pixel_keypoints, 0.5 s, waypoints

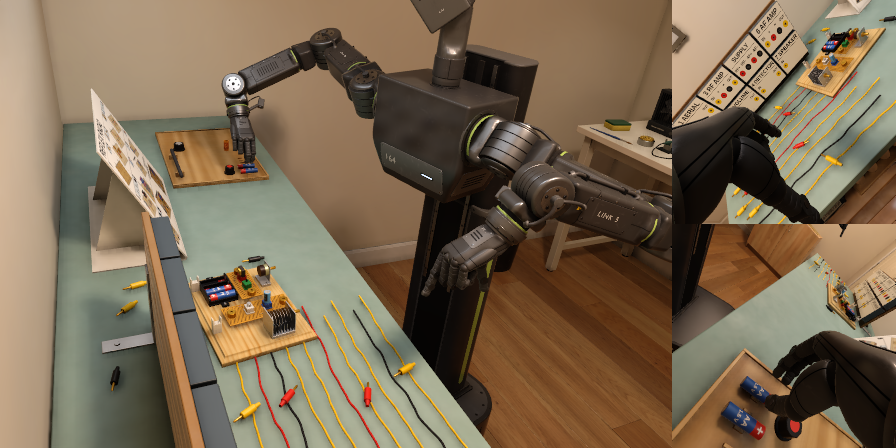R -254 -190 1596, -7 87 48, 38 47 -80, 19, tips 13 23 105, 20 55 106, 5 55 105, -8 34 56, -18 33 50. L 188 102 877, -8 87 48, 97 -4 24, 60, tips 13 11 103, 13 -88 104, 5 -36 62, -9 -33 56, -18 -33 51. Base. Camera 679, 8 -87 -48

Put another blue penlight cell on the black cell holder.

R413357511411411513415421509t500500500i500500500m500500501l500500500 L632496500641592501593597499t501499500i500499500m500500501r500500500l500500500 B500500500
